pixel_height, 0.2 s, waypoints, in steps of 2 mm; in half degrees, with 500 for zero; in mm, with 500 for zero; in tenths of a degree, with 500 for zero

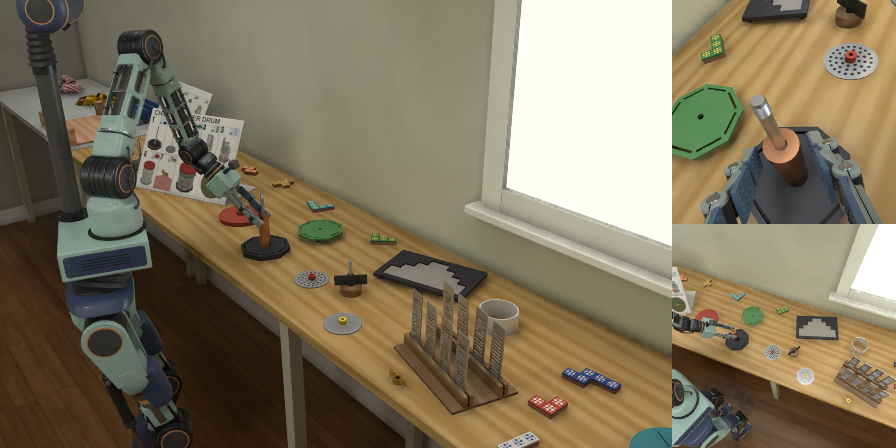R -252 846 1918, 68 71 -17, -24 0 -97, 49. Base. Camera 1809, -1 42 91, 100 2 0

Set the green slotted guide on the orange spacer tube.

R254205500500500500500
